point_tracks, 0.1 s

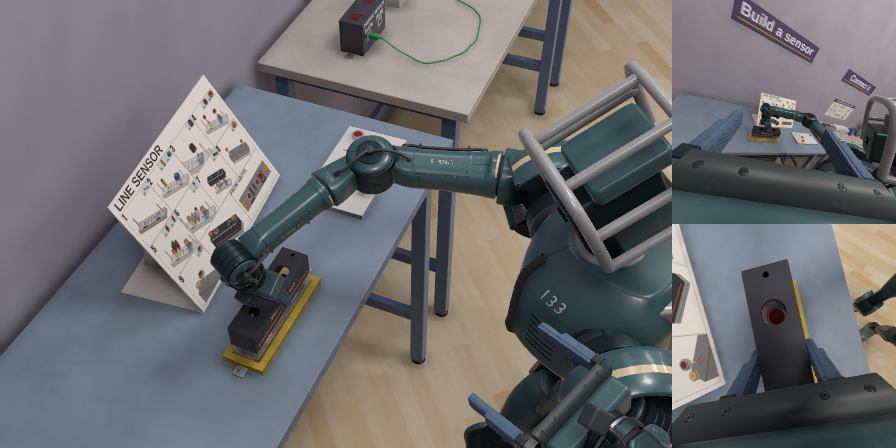R -129 137 1686, 23 34 91, 90 28 -34, 58. L 207 168 1009, -64 -47 60, 72 -64 27, 110. Base. Camera 1388, -6 -69 -72
0: (248.6, 275.8, 1.577)
1: (251.1, 287.5, 1.699)
2: (286.2, 300.1, 1.673)
10: (598.9, 431.9, 0.938)
11: (550.0, 330.2, 1.027)
12: (475.3, 406.9, 0.992)
base: (0.000, 0.000, 0.000)

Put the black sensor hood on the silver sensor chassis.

0: (248.9, 277.2, 1.580)
1: (253.5, 289.6, 1.700)
2: (284.1, 300.6, 1.677)
10: (599.2, 432.0, 0.937)
11: (550.3, 330.3, 1.027)
12: (475.5, 406.9, 0.992)
